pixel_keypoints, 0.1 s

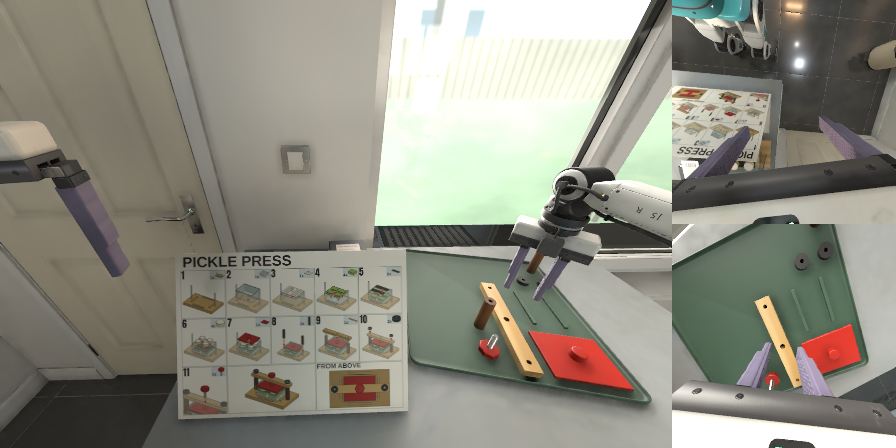R 442 151 552, 0 86 51, 75 34 -57, 47. L -346 60 282, 0 86 51, -97 13 -22, 128. Base. Camera 525, 0 -86 -51

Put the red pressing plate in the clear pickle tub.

R707532501667584501701604501 L140431495139590497285558497 B500500488
